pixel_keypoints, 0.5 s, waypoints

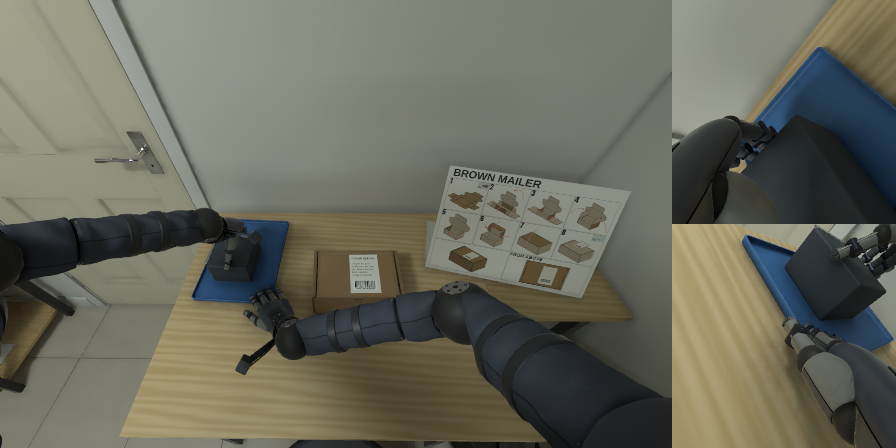R -165 274 745, -7 60 80, -57 -68 46, 30, tips 56 104 75, 27 144 97, 4 154 102, -18 145 97, -40 123 86. L -288 71 803, -20 70 69, -11 68 -72, 96, tips 20 24 119, 21 -109 122, 5 -106 125, -12 -105 122, -28 -101 104. Base. Head 0 48. Camera 716, 0 -67 -74

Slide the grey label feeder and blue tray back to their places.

R431631506441666505434646501i501497501m503496504r500500500l500500500 L396490504388556510408511506t478459505i502528506m502513500r502507501l500499500 B500500500 E499501
